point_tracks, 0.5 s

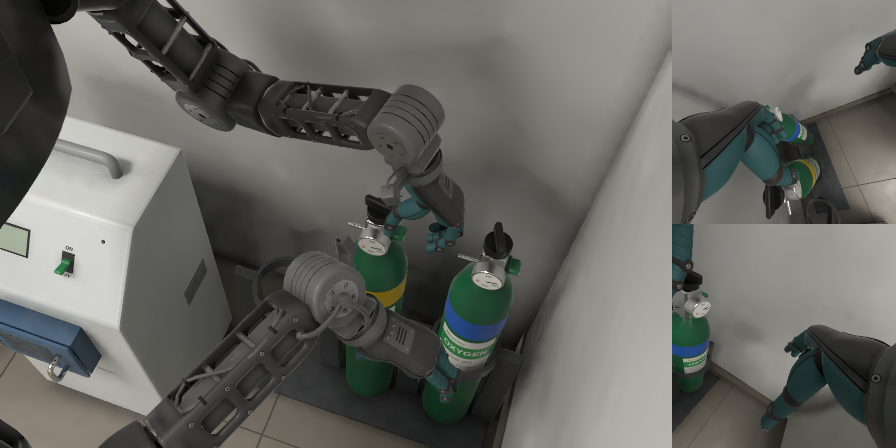R 93 191 974, 1 55 84, 96 23 -16, 96, tips 15 -12 123, 21 106 124, 4 106 125, -13 107 122. L 109 17 1040, -36 48 80, -93 -29 -24, 51, tips 15 -14 124, 21 -80 125, 4 -80 125, -12 -81 122. Base. Camera 1682, -1 -55 -84
0: (411.4, 327.2, 0.873)
1: (362.8, 354.1, 0.983)
2: (447.0, 376.8, 0.964)
3: (0.015, -0.012, 0.123)
4: (0.021, 0.106, 0.124)
5: (0.004, 0.106, 0.125)
6: (-0.013, 0.107, 0.122)
10: (452.2, 192.0, 0.943)
11: (388.7, 228.0, 1.031)
12: (433.7, 242.1, 1.048)
13: (0.015, -0.014, 0.124)
14: (0.021, -0.080, 0.125)
15: (0.004, -0.080, 0.125)
16: (-0.012, -0.081, 0.122)
base: (0.000, 0.000, 0.000)

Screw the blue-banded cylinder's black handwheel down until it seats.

0: (411.2, 327.0, 0.873)
1: (362.5, 353.9, 0.983)
2: (446.8, 376.6, 0.964)
10: (530.2, 186.7, 0.948)
11: (462.4, 212.3, 1.046)
12: (504.6, 235.6, 1.054)
13: (0.015, -0.013, 0.124)
16: (-0.013, -0.081, 0.122)
